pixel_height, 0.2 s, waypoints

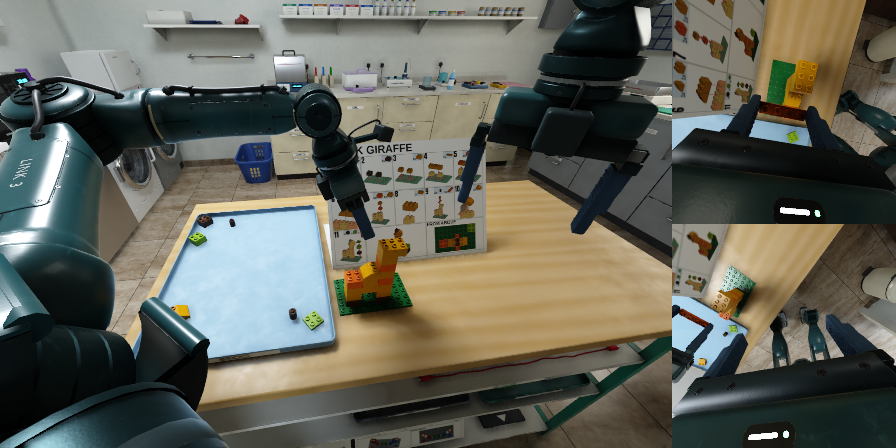R 218 167 265, 0 100 0, 84 0 -54, 110. L 50 281 394, 37 93 5, 13 1 -99, 63. Base. Camera 483, 0 59 81, 100 0 0

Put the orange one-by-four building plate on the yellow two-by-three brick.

R517204315 L380226199499497499490 B500500500
